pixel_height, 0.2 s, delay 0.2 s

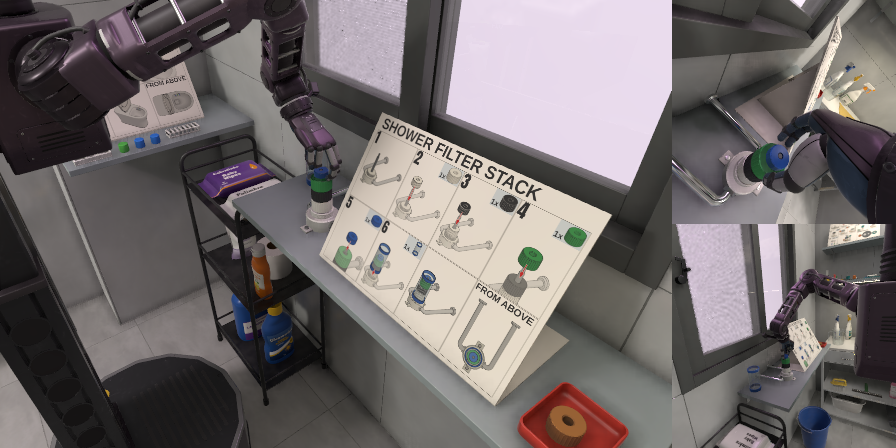R -32 454 828, 0 100 0, 70 0 -71, 44, tips 13 10 104, 20 66 105, 5 67 105, -8 34 50, -18 34 45. Base. Camera 587, 0 58 81, 100 1 0

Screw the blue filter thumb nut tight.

R320169132501407500497t500502500i499500500m500500500r500500503l501499503 B500500500
